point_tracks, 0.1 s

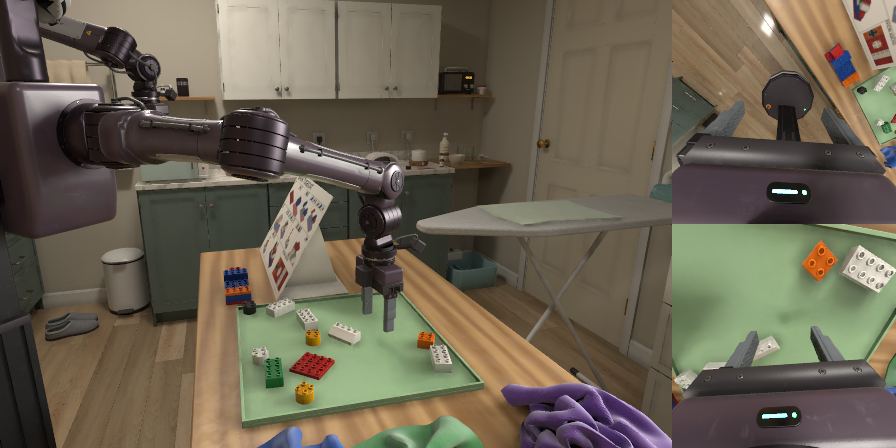R 85 190 930, 1 96 27, 44 24 -87, 74. L -486 -194 1201, 1 96 27, 87 12 -48, 110. Base. Camera 497, -1 -96 -27
0: (377.8, 260.5, 0.898)
1: (365.3, 306.4, 0.970)
2: (389.0, 325.4, 0.889)
10: (146.2, 103.1, 1.169)
11: (168.6, 151.1, 1.170)
12: (135.5, 148.8, 1.232)
base: (0.000, 0.000, 0.000)

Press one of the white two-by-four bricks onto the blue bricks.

0: (398.9, 265.4, 0.874)
1: (388.0, 311.7, 0.949)
2: (407.8, 332.9, 0.862)
10: (146.1, 103.2, 1.169)
11: (168.5, 151.2, 1.170)
12: (135.4, 148.8, 1.232)
base: (0.000, 0.000, 0.001)
